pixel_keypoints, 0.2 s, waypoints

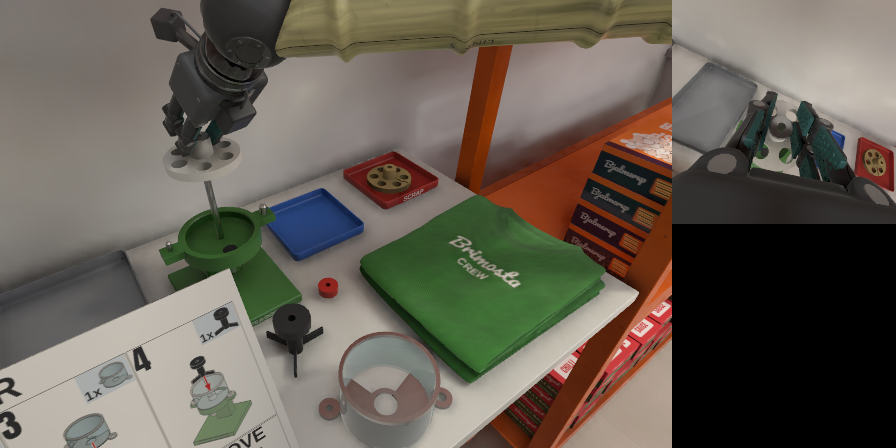R -182 -123 555, -49 23 84, 71 -45 54, 29. Base. Camera 558, -2 -78 -63

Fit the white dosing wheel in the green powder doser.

R382298522345372524371357512 B500500500
